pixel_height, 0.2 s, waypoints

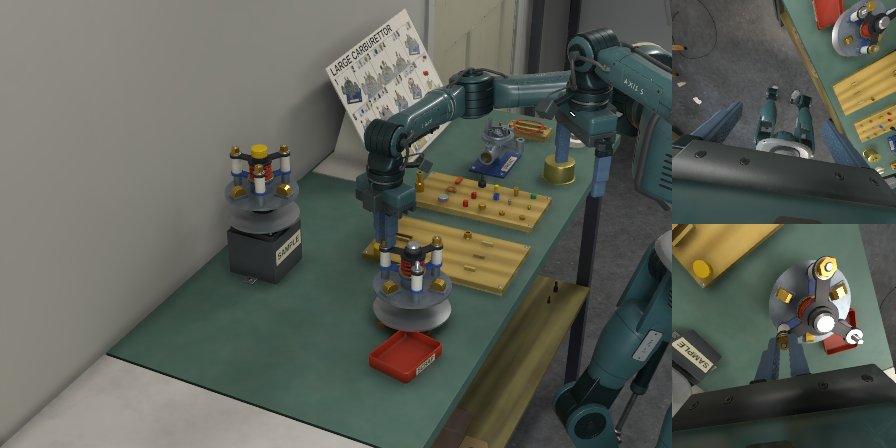R 72 1029 1642, 1 100 0, 69 0 -72, 14. L 377 806 1477, 0 100 0, -30 0 96, 110. Base. Camera 1198, -1 52 85, 100 2 0

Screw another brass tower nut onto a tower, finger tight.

R384237169500559501494 L578171393 B500500500
